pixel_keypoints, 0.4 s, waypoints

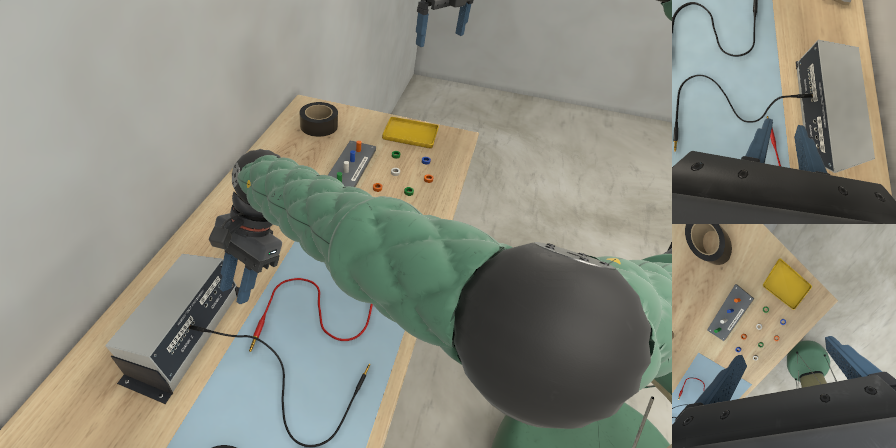R 244 -440 1097, -1 71 70, 85 -36 38, 110. L -172 112 804, -28 87 40, -78 -45 44, 32. Camera 795, 1 -71 -70

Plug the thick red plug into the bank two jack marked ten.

R612140500581226500624208500 L419501537397591515423604526
